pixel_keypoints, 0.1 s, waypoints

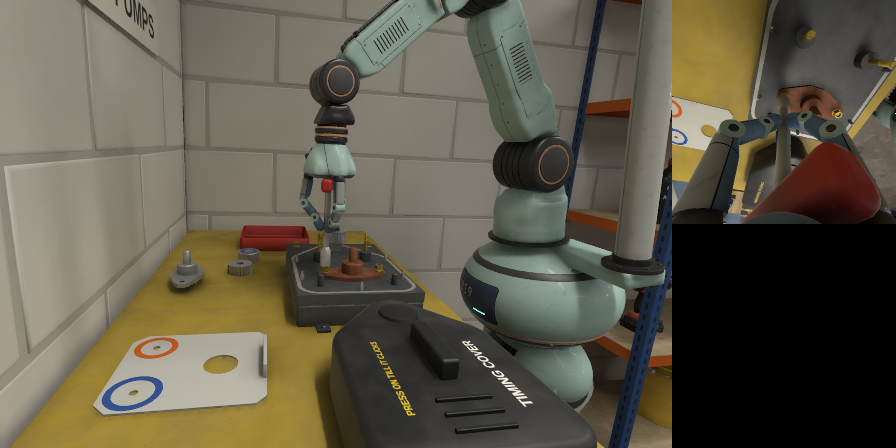R -17 1 710, -5 98 21, 100 6 -4, 6, tips 0 -11 146, 10 4 146, -10 5 145. Base. Camera 1161, 5 -98 -21

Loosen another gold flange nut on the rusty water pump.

R493399499486495507494497490t498517490i479486483m519488487 B499500500
